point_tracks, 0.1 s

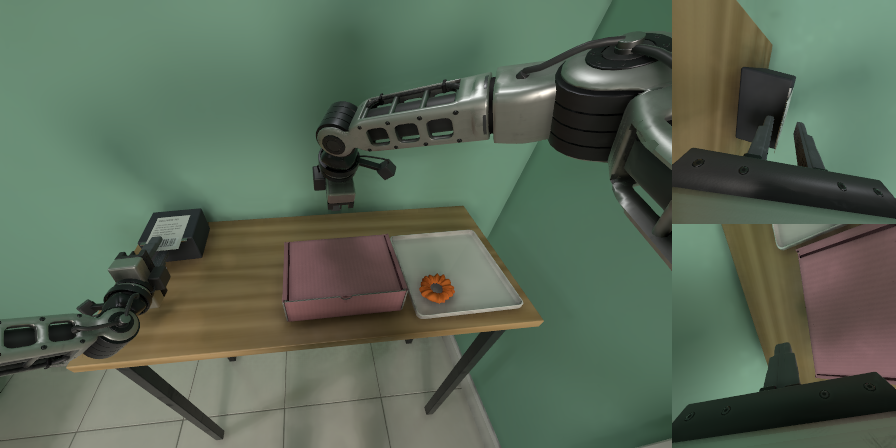R -1 -42 592, -4 47 88, 11 88 -46, 0. L -387 54 605, -15 -56 82, -2 -82 -57, 30. Base. Camera 529, 0 -74 -68
0: (337.3, 167.4, 0.486)
1: (334.2, 199.5, 0.597)
2: (335.3, 207.5, 0.588)
10: (133.9, 289.1, 0.507)
11: (153.6, 238.8, 0.591)
12: (162.3, 256.4, 0.619)
base: (0.000, 0.000, 0.000)

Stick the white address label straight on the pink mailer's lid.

10: (133.8, 289.2, 0.507)
11: (156.2, 244.3, 0.599)
12: (159.7, 251.4, 0.610)
